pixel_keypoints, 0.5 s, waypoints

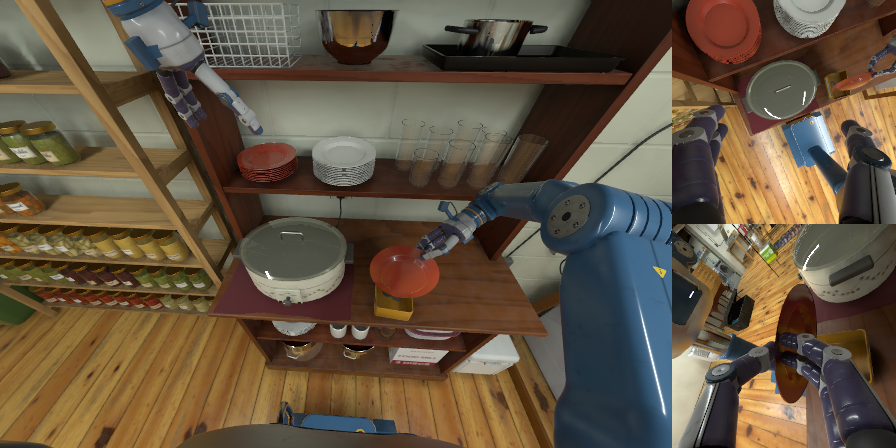R 233 80 599, -79 62 5, -5 -15 99, 0, tips 0 -13 145, 12 3 145, -12 3 144. L -196 -178 385, 20 49 85, 88 28 -38, 126, tips 0 74 146, 12 -73 147, -12 -73 147. Camera 705, 0 -72 -70

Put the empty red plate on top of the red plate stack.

R626485434585527474582522472t500518491i500484491m500490495 L346264662419364638388345617t500484500i500523500m500523500
